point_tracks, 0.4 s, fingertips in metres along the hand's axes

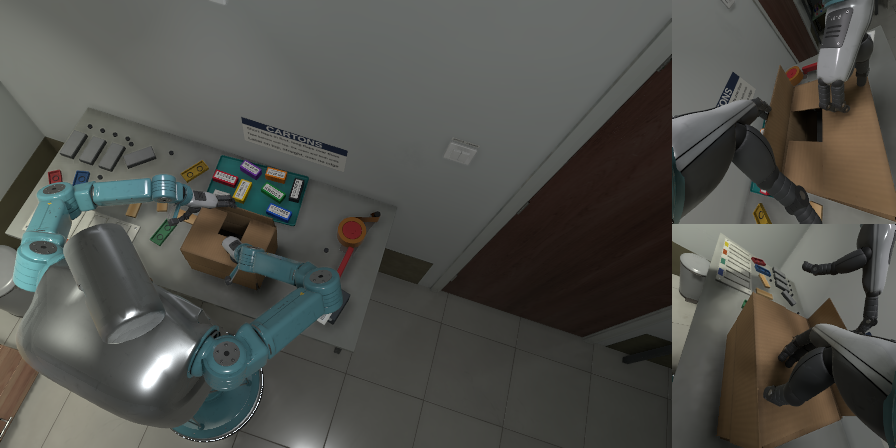R -331 108 1622, -8 40 91, -58 -76 28, 45, tips 16 17 125, 21 77 125, 4 77 125. L -415 -30 1601, -16 43 89, -92 26 -29, 96, tips 15 37 106, 19 -136 102, 4 -131 108. Base. Camera 1758, 8 -40 -91
0: (229.8, 242.4, 1.513)
1: (239.3, 263.6, 1.613)
2: (228.8, 248.1, 1.631)
3 thumb: (0.016, 0.017, 0.125)
4 index: (0.021, 0.077, 0.125)
5 middle: (0.004, 0.077, 0.125)
10: (203.5, 196.0, 1.494)
11: (188.4, 218.2, 1.584)
12: (224.2, 209.1, 1.618)
13 thumb: (0.015, 0.037, 0.106)
14 index: (0.019, -0.136, 0.102)
15 middle: (0.004, -0.131, 0.108)
base: (0.000, 0.000, 0.000)

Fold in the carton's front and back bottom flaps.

0: (230.6, 243.3, 1.519)
1: (240.1, 264.7, 1.619)
2: (229.4, 249.0, 1.638)
3 thumb: (0.014, 0.016, 0.125)
5 middle: (0.004, 0.080, 0.126)
10: (200.2, 214.1, 1.512)
11: (183.8, 235.0, 1.599)
12: (219.4, 226.4, 1.636)
13 thumb: (0.015, 0.036, 0.106)
14 index: (0.023, -0.125, 0.111)
15 middle: (0.005, -0.130, 0.108)
